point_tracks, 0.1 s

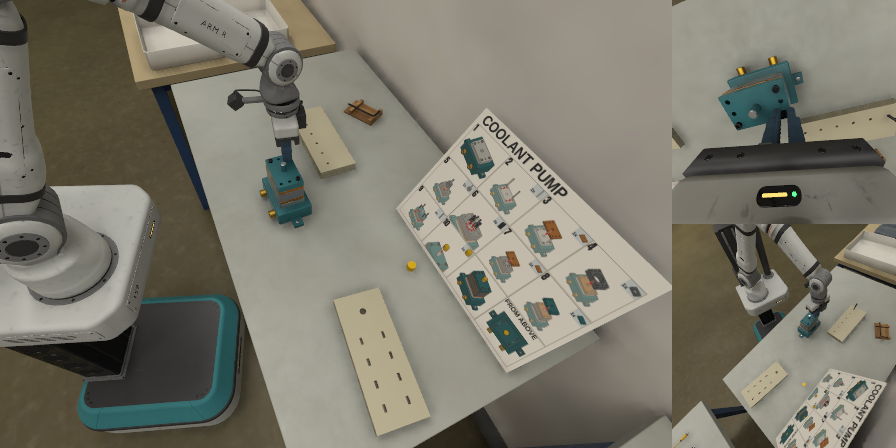R -112 -160 788, -5 56 83, -23 -81 53, 9. Base. Camera 693, 5 -56 -83
0: (281.4, 108.0, 0.689)
1: (286.6, 156.7, 0.780)
2: (284.6, 147.7, 0.796)
base: (0.000, 0.000, 0.000)

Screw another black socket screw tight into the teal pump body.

0: (281.4, 108.0, 0.689)
1: (286.0, 155.4, 0.783)
2: (285.3, 149.0, 0.794)
